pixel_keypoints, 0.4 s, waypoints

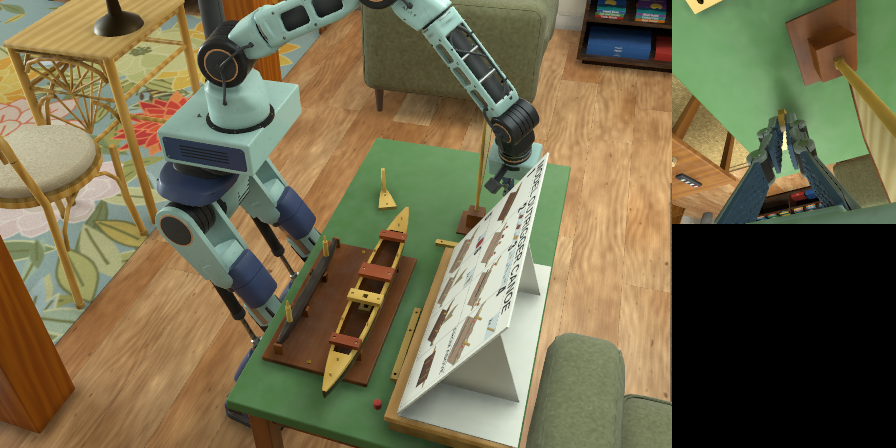R 393 -60 1506, 23 46 86, -90 -24 37, 7. Base. Camera 1001, -6 -77 -64

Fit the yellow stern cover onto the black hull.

R695345503688392508679392502 B500500500
